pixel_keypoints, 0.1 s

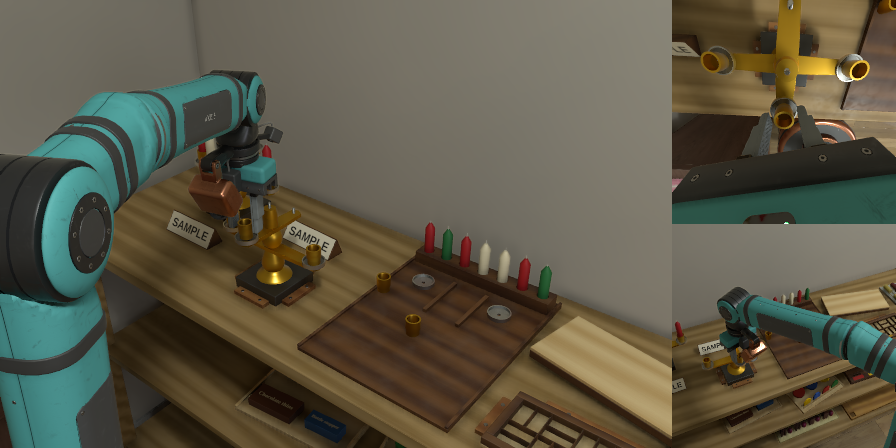R -155 -3 1228, 2 86 51, 92 19 -35, 36. Camera 782, -2 -86 -51

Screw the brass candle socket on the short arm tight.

R403402500405494496413500503
